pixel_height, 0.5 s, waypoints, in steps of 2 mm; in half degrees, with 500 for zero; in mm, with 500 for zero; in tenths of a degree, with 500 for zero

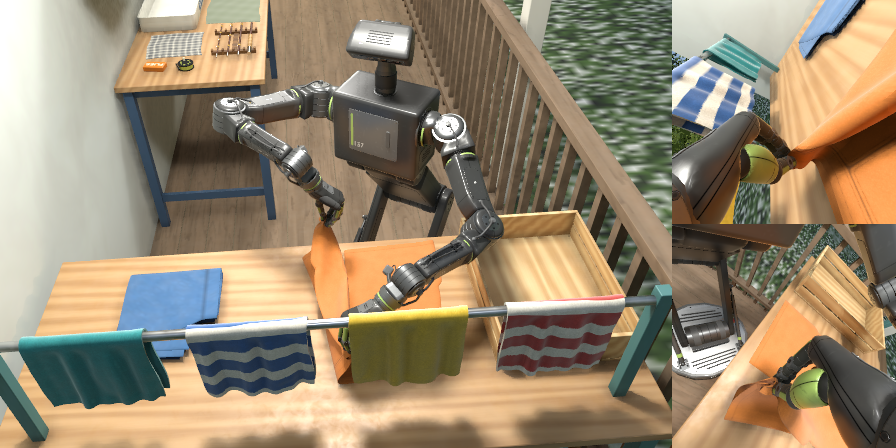R -61 1144 1325, -17 99 -1, 98 17 9, 0, tips 16 39 125, 22 52 126, 8 51 125, -12 47 122, -28 49 109. L 2 1208 915, -17 93 -34, 97 22 12, 0, tips 19 -43 124, 18 -57 125, 7 -49 126, -12 -47 121, -27 -49 109. Base. Camera 2119, -2 66 75, 100 3 0

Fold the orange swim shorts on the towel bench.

R325216487t504541477i497476488m497489494r500500500l500500500 L335347455500500500500t502463478i502520491m498512493r500500501l500500500 B478531499
